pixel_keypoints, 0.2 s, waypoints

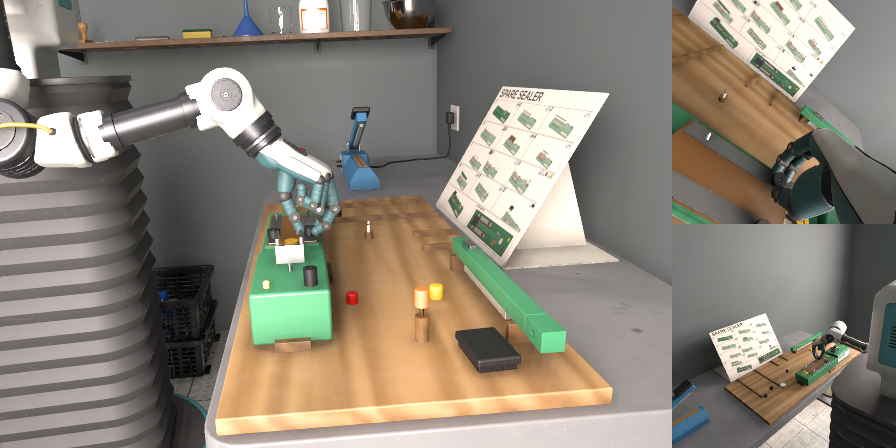R -41 3 829, 4 96 27, 100 -5 5, 9, tips 14 35 124, 25 59 125, 6 58 125, -10 41 57, -22 41 52. Base. Camera 315, -5 -96 -27

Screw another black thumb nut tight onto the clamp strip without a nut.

R468382502466500507478501495t505530486i496485494m499485492r500500500l500501499 B500500500
